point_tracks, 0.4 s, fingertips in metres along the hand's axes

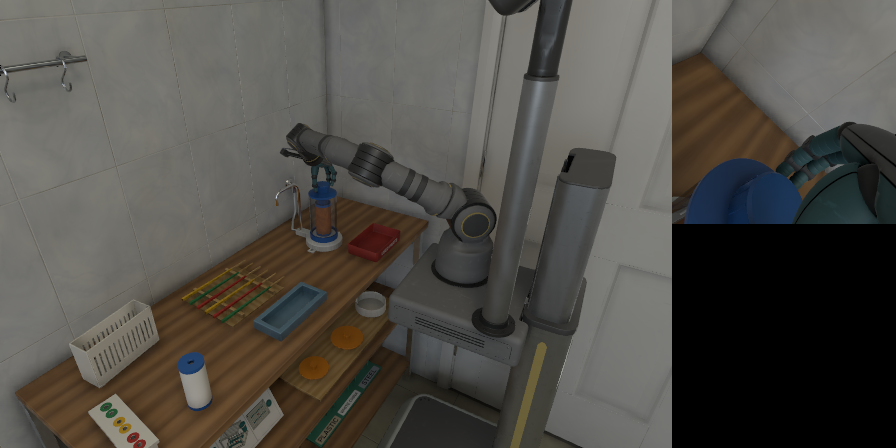R -43 -123 1419, 1 88 48, 62 -38 68, 53, tips 13 7 104, 17 73 105, 3 73 105. Base. Camera 783, -2 -88 -48
0: (320.7, 148.6, 1.362)
1: (314.2, 188.3, 1.394)
2: (328.9, 180.9, 1.444)
3 thumb: (0.013, 0.007, 0.104)
4 index: (0.017, 0.073, 0.105)
5 middle: (0.003, 0.073, 0.105)
base: (0.000, 0.000, 0.000)

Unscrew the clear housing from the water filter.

0: (320.7, 149.2, 1.361)
1: (312.6, 187.5, 1.404)
2: (331.2, 182.6, 1.434)
3 thumb: (0.013, 0.006, 0.104)
4 index: (0.017, 0.068, 0.105)
5 middle: (0.003, 0.067, 0.105)
